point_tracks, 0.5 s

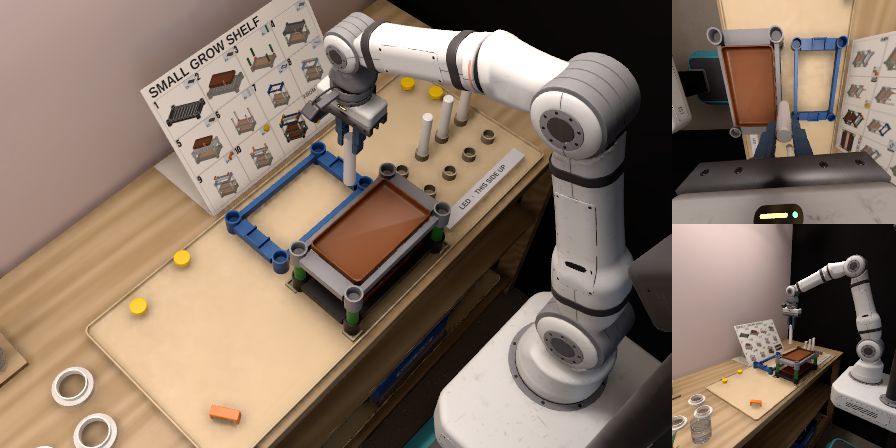R 25 -140 1283, 0 55 84, -77 -53 35, 21. Base. Camera 1286, 0 -55 -83
0: (350.9, 91.7, 1.183)
1: (358.9, 146.7, 1.276)
2: (340.2, 134.8, 1.290)
base: (0.000, 0.000, 0.000)

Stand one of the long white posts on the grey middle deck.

0: (303.5, 143.8, 1.142)
1: (312.4, 195.1, 1.237)
2: (298.9, 185.8, 1.247)
